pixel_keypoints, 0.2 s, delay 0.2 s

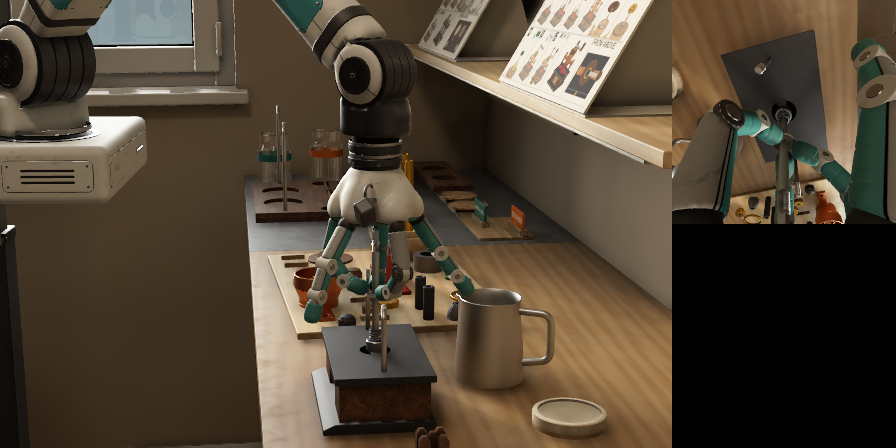R 45 81 1244, 1 97 22, -46 -19 86, 16, tips 0 -16 133, 94 -30 142, 10 13 132, -9 13 132, -101 -33 139. Base. Camera 488, -1 -97 -22

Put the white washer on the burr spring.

R538422495548584493528570498t500495500i509497495m503505500r496504500l494498496 B500500500
